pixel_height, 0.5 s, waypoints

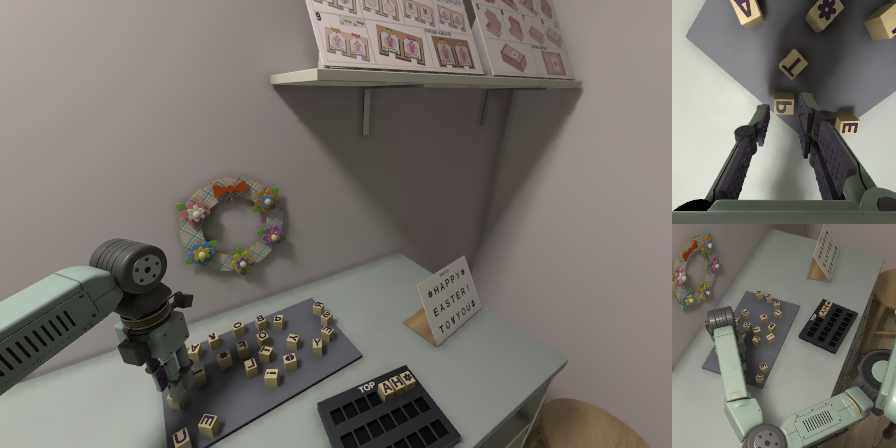R -291 464 340, 0 100 0, 98 0 -21, 31. Base. Camera 532, 0 41 91, 100 0 0

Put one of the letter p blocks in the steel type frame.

R174391043500501500500 B500500500
